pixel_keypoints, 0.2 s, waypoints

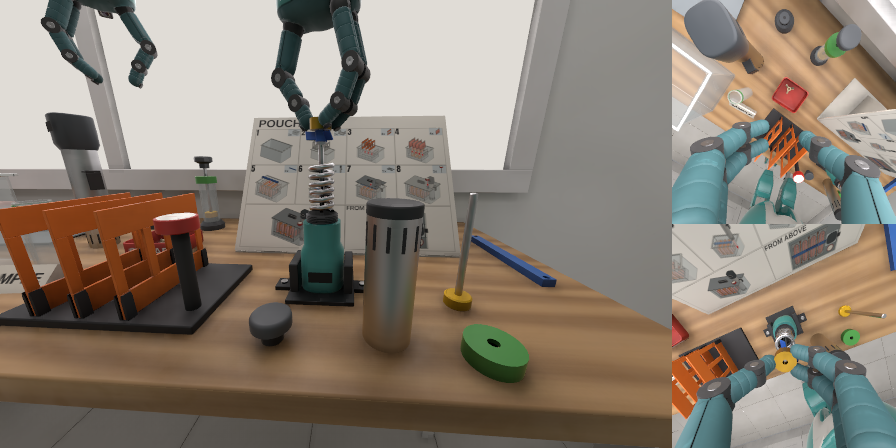R -19 -124 253, 0 96 27, 91 11 -39, 14, tips 0 -17 145, 12 15 146, -12 14 146. L -347 -236 350, 1 96 26, 85 -14 51, 32, tips 0 25 146, 12 -24 147, -12 -24 146. Base. Camera 165, 0 -97 -26

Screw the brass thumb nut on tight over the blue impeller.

R481142499479337503489332495t500512495i500491497m500494498 L256137499302278502253267495t500500499i500499500m500500500 B500500500
